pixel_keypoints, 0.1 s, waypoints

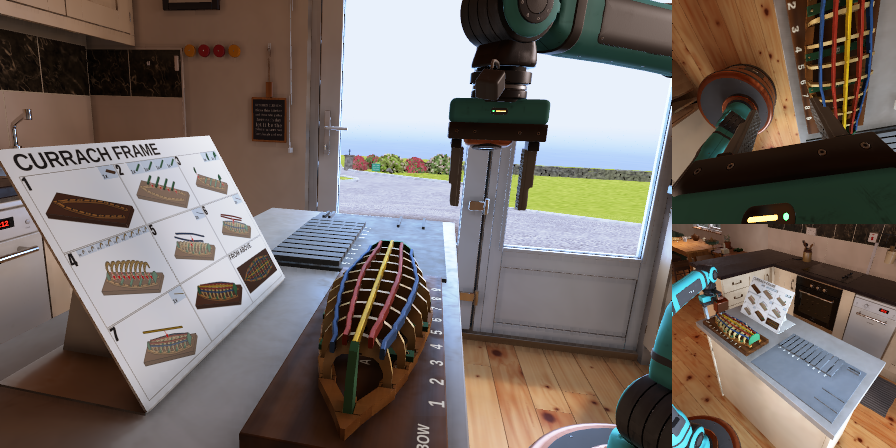R 193 -33 576, -3 97 23, -98 -8 20, 70. Camera 309, 3 -97 -23

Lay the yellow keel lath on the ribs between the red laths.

done
